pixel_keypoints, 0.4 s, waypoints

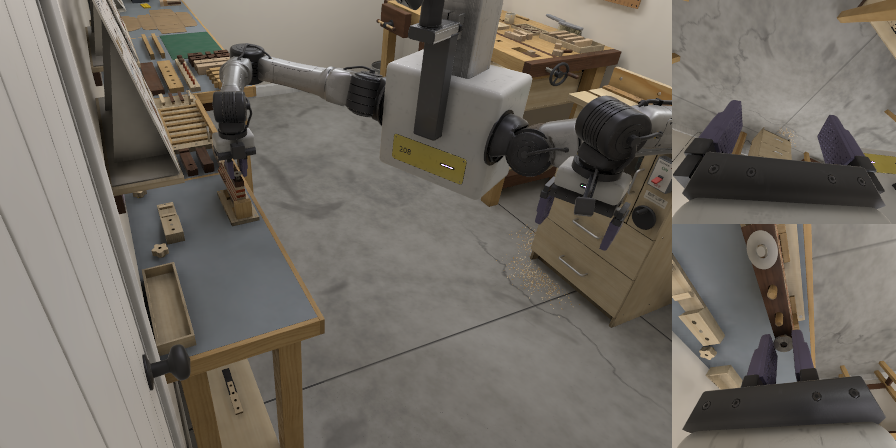R -255 -138 1276, -2 81 59, 91 -22 34, 22. L 390 3 810, -2 81 59, -76 -40 52, 94. Base. Camera 784, 2 -81 -59

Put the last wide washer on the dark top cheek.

R396358502395423503408420501 B501499500
